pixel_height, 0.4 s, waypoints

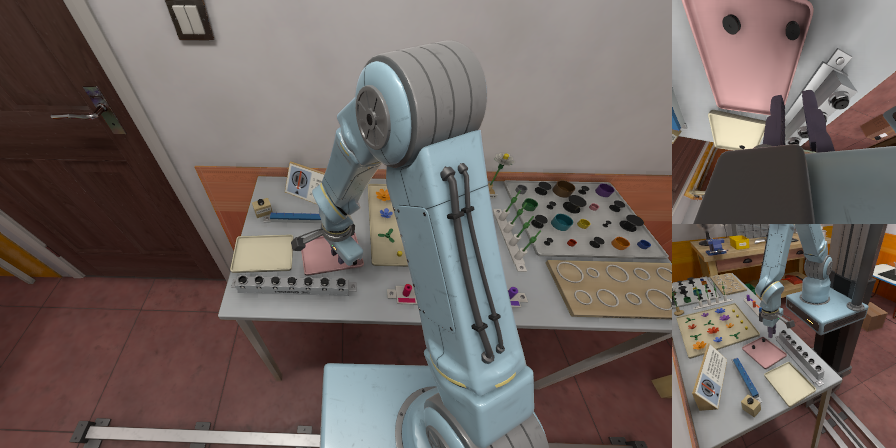R 0 626 419, 0 100 0, 57 1 -82, 19. Base. Camera 697, 0 77 63, 100 0 0

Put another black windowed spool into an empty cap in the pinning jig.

R352252040500532499500
